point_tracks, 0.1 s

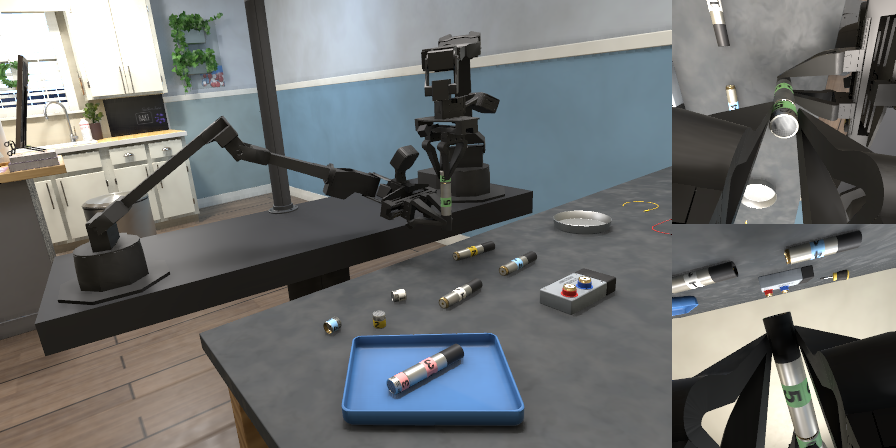R 213 -10 896, 67 38 -64, 74 -25 63, 19. L 208 -97 868, 10 95 28, -37 -23 90, 19. Camera 370, -10 -95 -29
0: (397.4, 196.8, 0.973)
1: (437.6, 220.2, 0.884)
2: (449.3, 215.5, 0.908)
10: (442.2, 107.3, 0.834)
11: (438.4, 170.6, 0.885)
12: (450.4, 173.2, 0.850)

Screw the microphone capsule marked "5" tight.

0: (397.4, 196.8, 0.972)
1: (439.1, 219.6, 0.887)
2: (447.9, 216.0, 0.905)
10: (442.1, 107.3, 0.834)
11: (440.5, 170.8, 0.881)
12: (448.2, 173.0, 0.854)
